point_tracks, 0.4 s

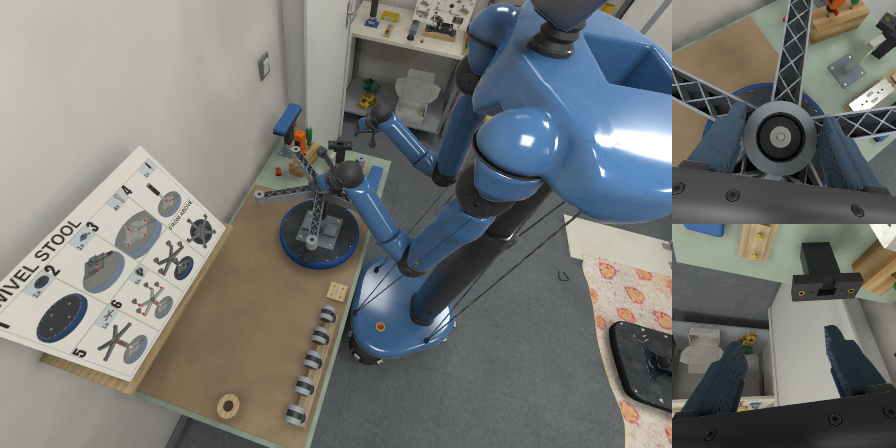R 124 -398 1345, -17 0 99, -98 13 -17, 72. L -48 -141 1044, -37 -3 93, 87 -37 34, 67. Base. Camera 1129, 7 -57 -82
0: (371.5, 122.1, 1.227)
1: (373.8, 130.2, 1.353)
2: (353.4, 131.9, 1.337)
10: (333.9, 177.4, 0.933)
11: (331.9, 177.0, 1.059)
12: (309.2, 185.3, 1.030)
base: (0.000, 0.000, 0.000)

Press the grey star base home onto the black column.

0: (371.7, 122.0, 1.226)
1: (374.0, 130.2, 1.352)
2: (353.5, 131.8, 1.337)
10: (333.3, 181.6, 0.952)
11: (330.5, 182.0, 1.077)
12: (310.7, 189.4, 1.051)
